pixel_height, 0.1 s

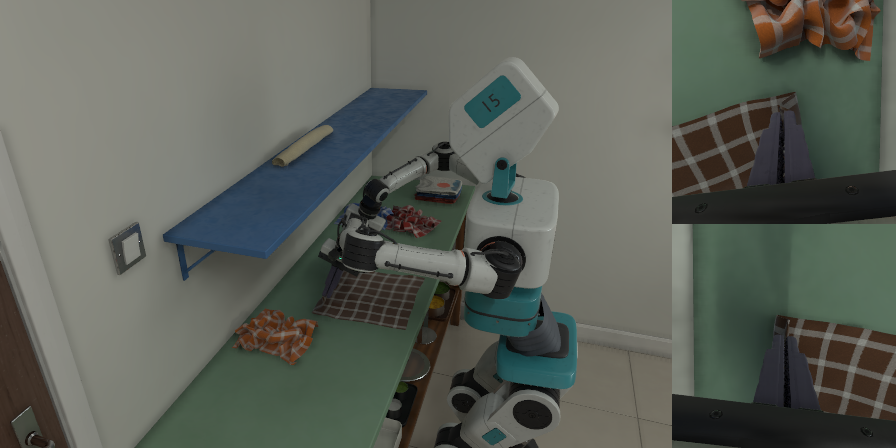R 16 918 1630, -34 93 13, 87 37 -33, 2. L -59 917 1386, -34 93 13, -87 -37 34, 3. Base. Camera 999, -2 44 90, 100 4 0

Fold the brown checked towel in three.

R356256067499500498503 L335297066499500497503 B500500500
